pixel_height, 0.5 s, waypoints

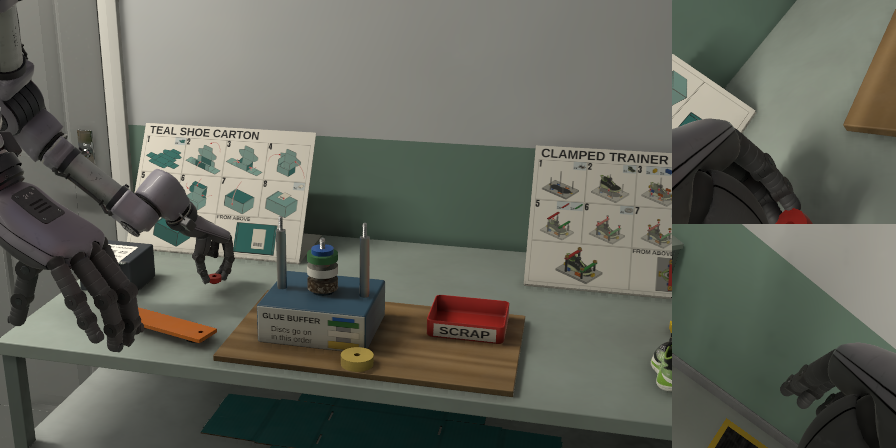R -250 373 797, 0 100 0, 97 0 -25, 96, tips 15 -12 123, 26 105 124, 5 106 125, -16 106 122, -40 102 103. L -252 725 1767, 0 100 -1, -76 0 -65, 21, tips 15 -26 124, 22 -63 126, 5 -62 125, -12 -43 56, -28 -40 51. Base. Camera 763, 0 33 94, 100 0 0

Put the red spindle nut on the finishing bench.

R072319390 L215283016500500500485t502485496i499510497m500506498r500500500l500501501 B500500500
